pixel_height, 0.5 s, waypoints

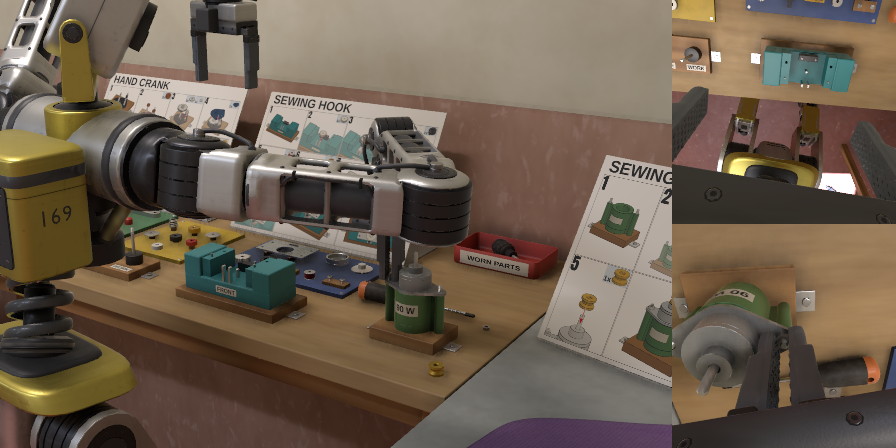R 82 508 1331, 0 100 0, -91 0 41, 9. L -181 241 1524, 0 100 0, 75 0 -67, 110. Base. Camera 608, 0 31 95, 100 0 0

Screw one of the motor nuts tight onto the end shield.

R390271099500625500491 B500500500
